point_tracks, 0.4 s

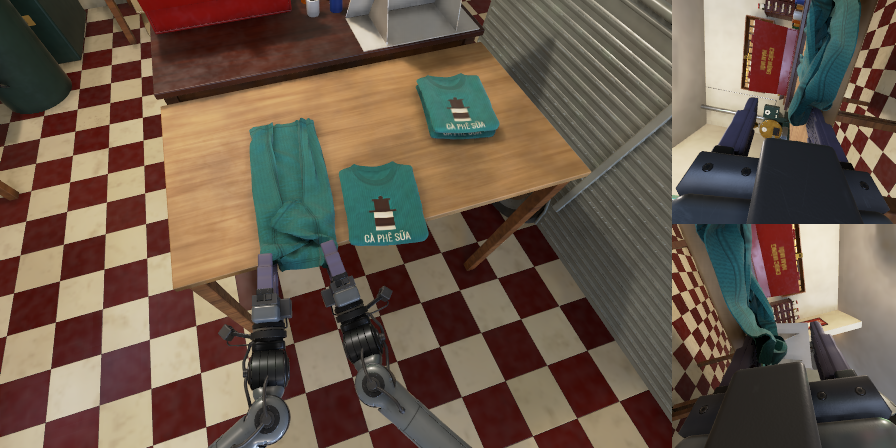R -17 58 705, -35 -91 24, 5 -27 -96, 61. L -145 87 686, -9 -91 40, -2 40 92, 60. Base. Head 5 62. Camera 1472, 0 -47 -88
0: (346.6, 301.9, 0.676)
1: (326.6, 252.8, 0.744)
2: (327.6, 245.6, 0.666)
10: (267.8, 321.5, 0.638)
11: (270.3, 268.6, 0.723)
12: (263.9, 257.9, 0.649)
base: (0.000, 0.000, 0.000)
head: (0.085, 1.080)

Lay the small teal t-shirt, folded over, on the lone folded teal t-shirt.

0: (346.7, 299.9, 0.669)
1: (326.7, 252.7, 0.742)
2: (326.9, 243.1, 0.673)
10: (264.6, 314.7, 0.621)
11: (269.9, 268.6, 0.721)
12: (263.0, 251.8, 0.661)
